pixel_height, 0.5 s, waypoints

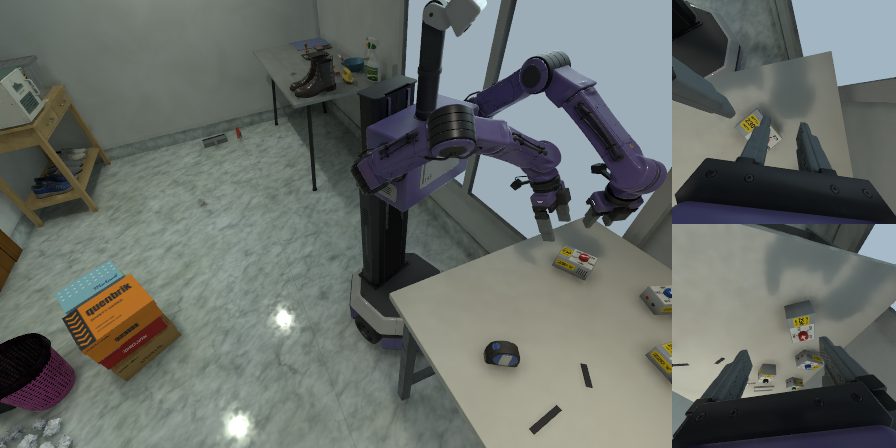R 557 679 666, 34 87 -35, 73 -2 68, 94. L 670 674 674, 15 95 28, 99 -14 -7, 38. Base. Camera 831, -6 67 74, 100 9 0

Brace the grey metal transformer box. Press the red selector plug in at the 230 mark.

R566236102474496478500 L594243122527545507500
